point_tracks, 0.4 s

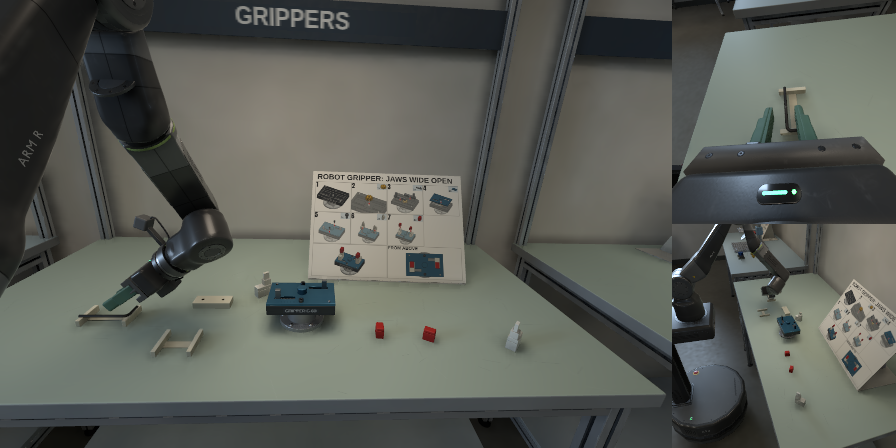R -422 144 587, -83 54 13, -5 -31 95, 30. Base. Camera 396, 4 -95 -32
0: (164.7, 264.9, 0.571)
1: (109.3, 304.2, 0.563)
2: (125.5, 290.2, 0.610)
base: (0.000, 0.000, 0.000)

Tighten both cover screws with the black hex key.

0: (165.1, 266.2, 0.572)
1: (109.9, 305.1, 0.565)
2: (126.1, 290.9, 0.612)
